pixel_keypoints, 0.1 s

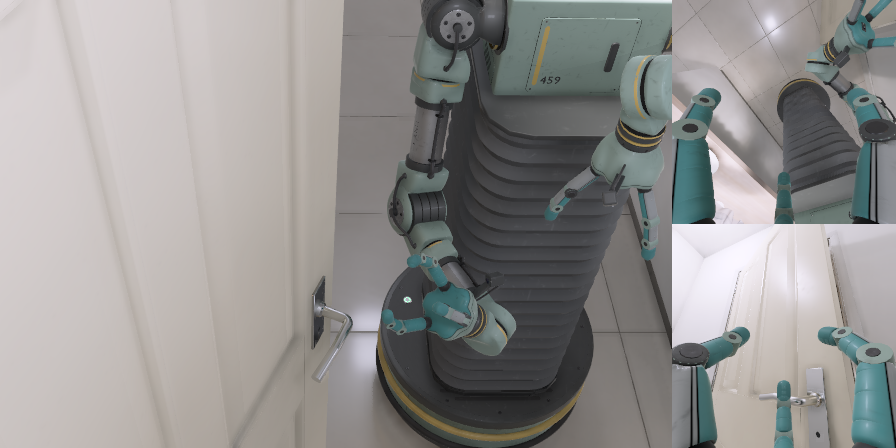R 118 108 1376, -59 -29 -75, -68 -32 66, 85, tips 0 -51 147, 44 25 147, -44 25 147. L 393 -17 1317, -3 65 76, -100 0 -3, 142, tips 0 82 147, 71 -41 147, -71 -41 147. Camera 2186, 3 -65 -76

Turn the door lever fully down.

R633657469591658479554619498t500499500i500500500m500500500 L792394500714481500824482500
